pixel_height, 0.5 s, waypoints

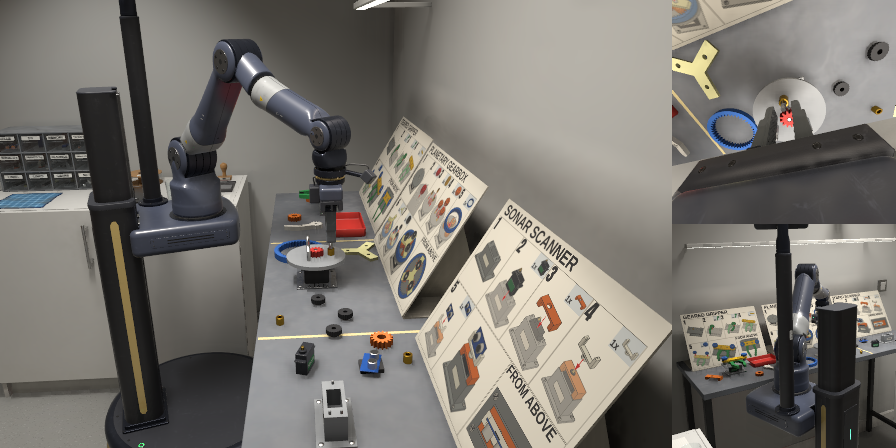R -17 418 1113, -1 100 1, 6 1 -100, 23. Base. Camera 529, 0 33 94, 100 1 0

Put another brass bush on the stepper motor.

R329222137500500500510
